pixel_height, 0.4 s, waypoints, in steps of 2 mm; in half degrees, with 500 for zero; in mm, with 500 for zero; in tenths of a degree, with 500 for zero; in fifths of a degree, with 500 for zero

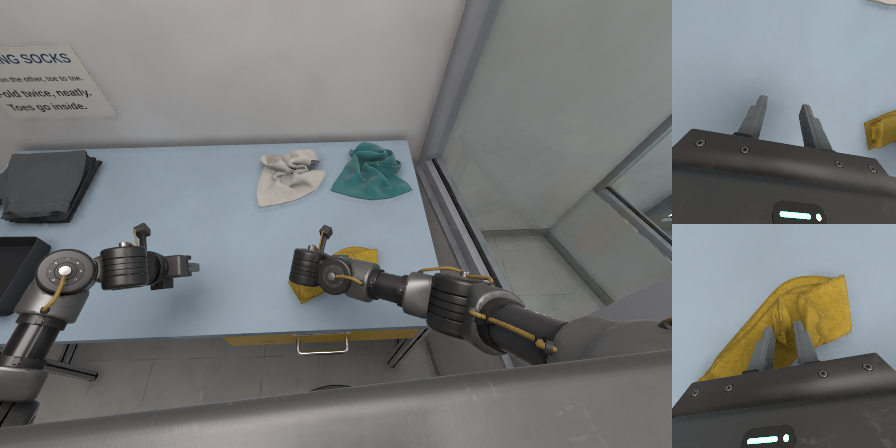R 3 784 390, 31 84 45, 95 -30 -10, 26. L -379 704 339, 4 90 43, 99 -9 8, 44. Base. Head -6 56. Camera 1624, 0 83 56, 100 0 0

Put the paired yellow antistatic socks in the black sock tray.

R327264423494482514507 L184268460500499499500 B500500500 E499499
